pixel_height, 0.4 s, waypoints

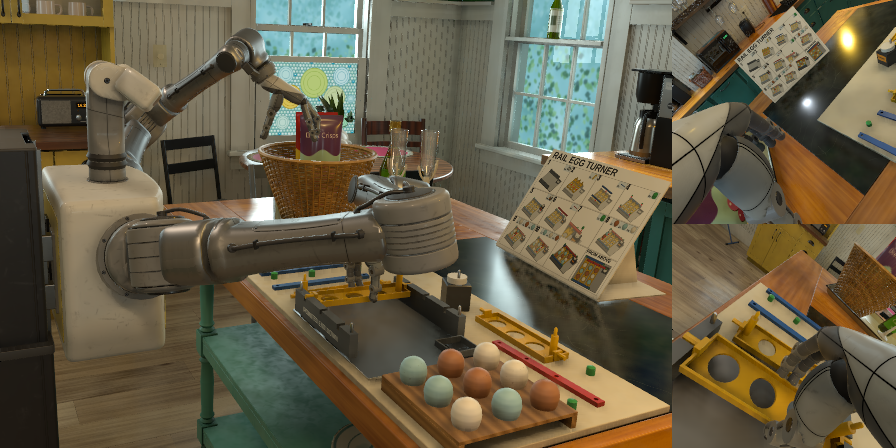R 77 499 1334, -1 100 -1, -43 0 90, 50, tips 13 17 134, 26 84 135, 7 84 136, -11 47 60. L -103 265 1752, 0 100 0, -99 0 -12, 104, tips 9 10 133, 25 -112 135, 6 -113 135, -11 -113 131. Base. Camera 561, 1 27 96, 100 -4 0

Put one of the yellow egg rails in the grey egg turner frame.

R363289059500500500502t500499500i500501501m500501500r500500500 L288134296 B500500500
